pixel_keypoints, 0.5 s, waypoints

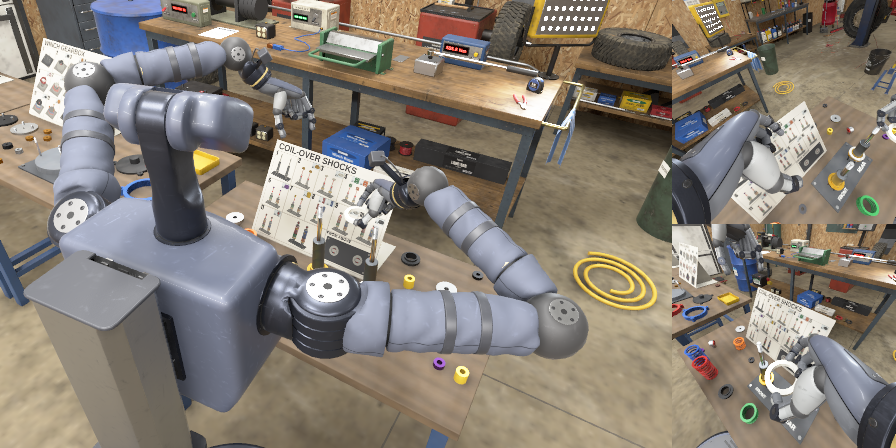R 47 -21 1030, -61 60 52, 11 -58 81, 35, tips 15 12 114, 15 81 115, 6 45 64, -10 42 58, -22 41 52. L -94 -235 1154, 22 94 26, -80 32 -51, 47, tips 15 -4 124, 15 -89 125, 6 -43 74, -10 -40 66, -21 -39 59. Base. Camera 1687, 5 -80 -60

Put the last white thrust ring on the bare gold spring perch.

R519417555485466575492454559t500504500i500497500m500500500r500499501l500500500 L449283500448362499473352502t500501500i500500500m500500501r500500499l500500500 B500500500
